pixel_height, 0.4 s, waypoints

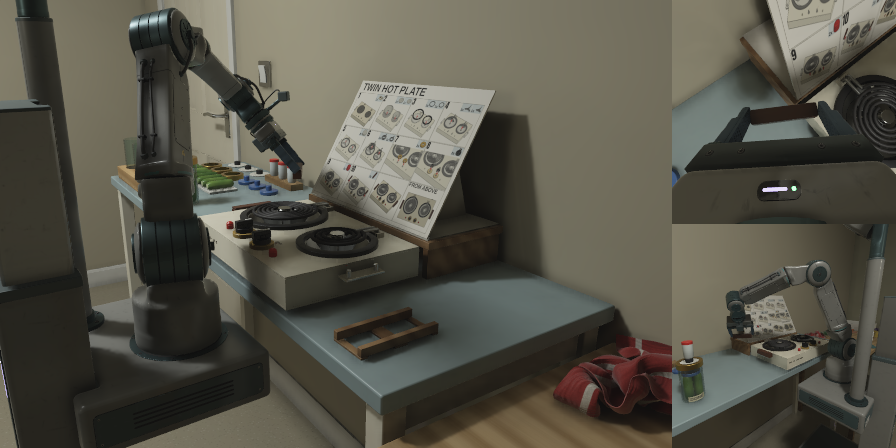R -96 270 1378, 65 76 -9, -4 -8 -100, 96. Base. Camera 412, 0 29 96, 100 0 0

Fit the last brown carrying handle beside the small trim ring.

R305177142500539500490
